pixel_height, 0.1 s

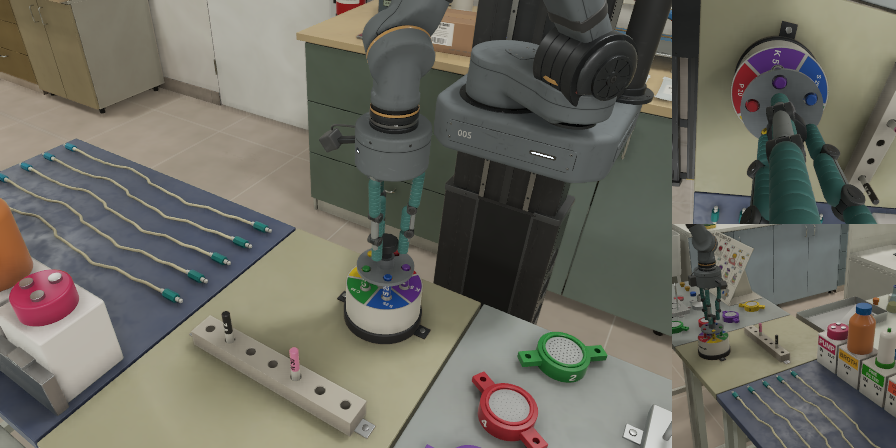R 73 505 646, 0 100 0, 36 0 -93, 34. Camera 657, 0 59 81, 100 1 0

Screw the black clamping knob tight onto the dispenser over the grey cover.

R386244150500500499510
